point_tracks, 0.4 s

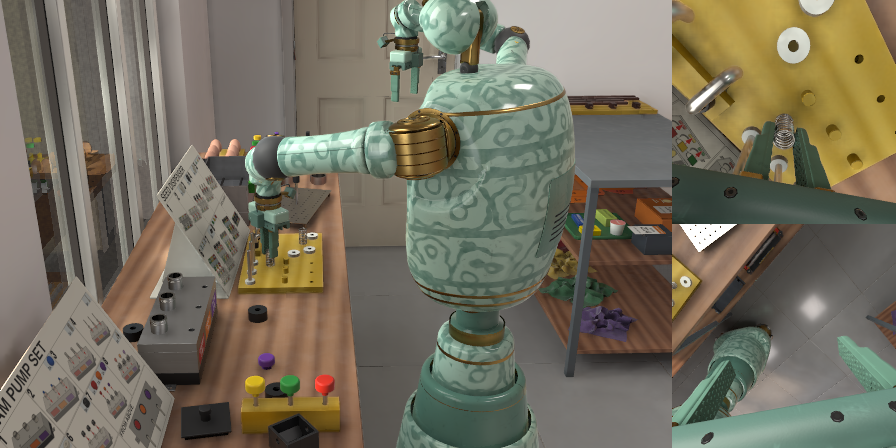R 193 -365 2085, 0 93 38, 51 -33 80, 110. L -167 68 1884, 0 93 37, 65 28 -70, 21. Base. Camera 807, 0 -93 -37
0: (405.4, 48.5, 2.040)
1: (393.6, 96.5, 2.034)
2: (414.0, 87.9, 2.137)
10: (267.4, 205.4, 1.839)
11: (273.7, 252.5, 1.870)
12: (264.1, 247.5, 1.899)
base: (0.000, 0.000, 0.000)

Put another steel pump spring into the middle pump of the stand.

0: (405.4, 48.5, 2.040)
1: (393.6, 96.5, 2.033)
2: (414.0, 87.9, 2.137)
10: (266.5, 195.6, 1.827)
11: (270.4, 241.9, 1.865)
12: (265.7, 239.5, 1.879)
